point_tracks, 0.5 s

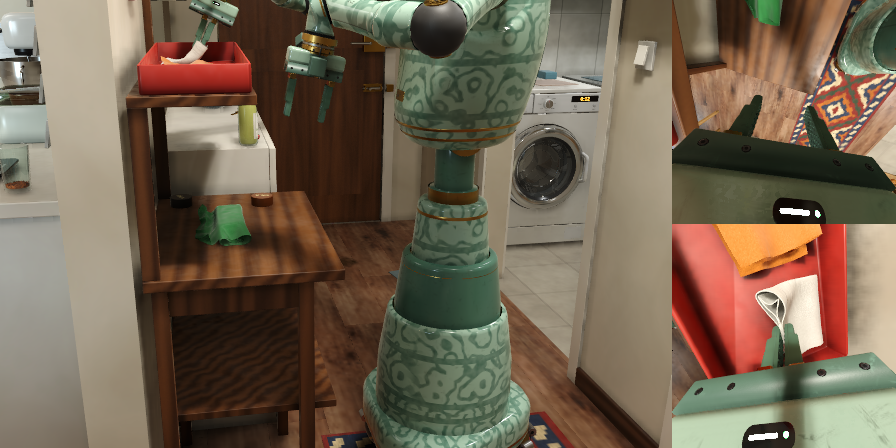R -340 -444 1752, -39 92 3, -88 -36 -31, 4. L -62 -221 1407, -21 94 27, 96 15 24, 59. Base. Camera 1324, 0 -95 -31
0: (216.4, -1.1, 1.748)
1: (202.6, 46.2, 1.756)
2: (193.3, 41.9, 1.748)
10: (316.1, 51.3, 1.374)
11: (322.7, 115.6, 1.416)
12: (284.3, 108.2, 1.397)
base: (0.000, 0.000, 0.000)

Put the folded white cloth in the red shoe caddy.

0: (217.4, 4.0, 1.751)
1: (203.4, 51.0, 1.759)
2: (195.7, 47.6, 1.753)
10: (316.1, 51.4, 1.374)
11: (322.7, 115.6, 1.416)
12: (284.3, 108.2, 1.397)
